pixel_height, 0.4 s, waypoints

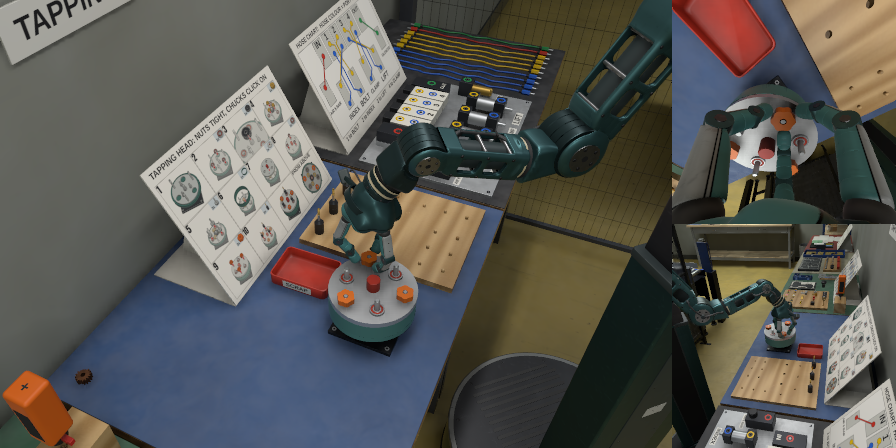R 56 749 727, 0 100 0, 100 0 -1, 33, tips 0 -24 152, 22 12 152, -22 13 152. Base. Camera 846, 0 68 73, 100 1 0

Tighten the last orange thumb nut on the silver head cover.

R368255097499511500479t500507498i492495497m508495497 B500500500
